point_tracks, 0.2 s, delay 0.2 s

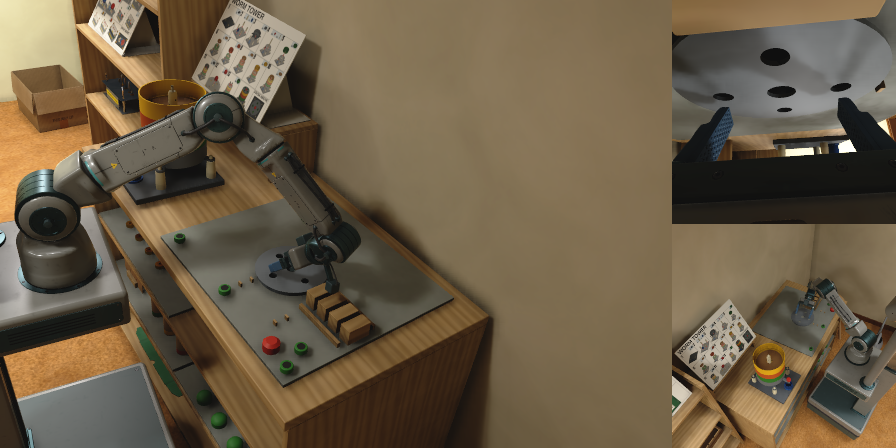R -105 88 1429, -51 22 83, -78 28 -56, 100. Camera 942, 11 -82 -57
0: (315.4, 250.2, 1.329)
1: (311.4, 251.8, 1.462)
2: (270.6, 267.4, 1.396)

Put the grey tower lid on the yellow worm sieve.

0: (314.6, 256.3, 1.339)
1: (310.9, 257.0, 1.472)
2: (270.2, 273.0, 1.406)
